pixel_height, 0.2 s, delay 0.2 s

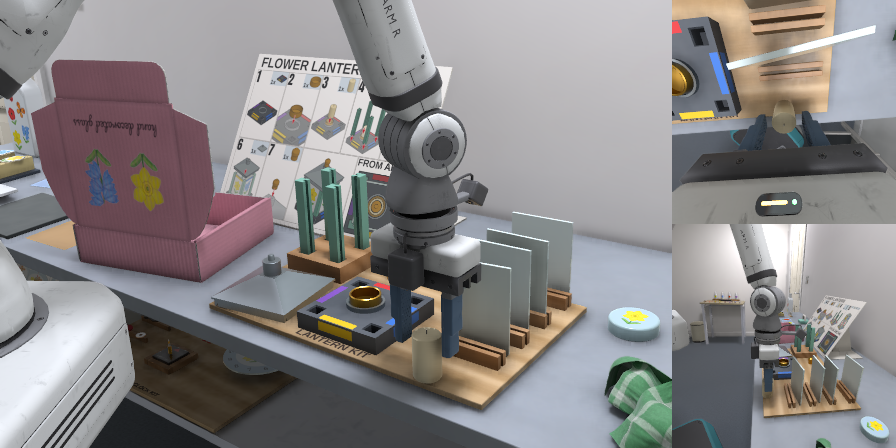R 74 427 763, 0 100 0, 77 0 -64, 50. Base. Camera 488, -2 35 94, 100 6 0

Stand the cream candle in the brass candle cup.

R425342054500500500456 B500500500
